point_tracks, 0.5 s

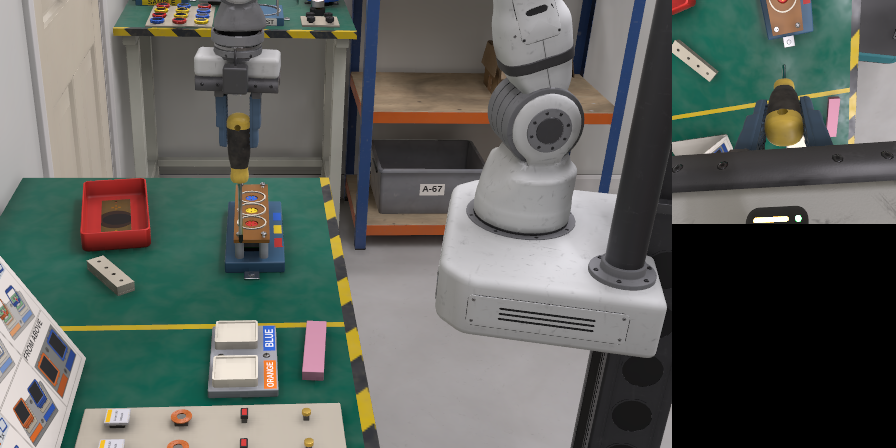R -135 -121 1216, -4 89 46, 100 4 2, 31. Base. Camera 691, 4 -89 -45
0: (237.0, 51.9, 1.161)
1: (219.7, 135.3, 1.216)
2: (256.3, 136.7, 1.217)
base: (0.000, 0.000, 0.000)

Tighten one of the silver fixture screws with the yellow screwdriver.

0: (266.6, 44.5, 1.216)
1: (262.6, 127.9, 1.261)
2: (269.5, 123.7, 1.278)
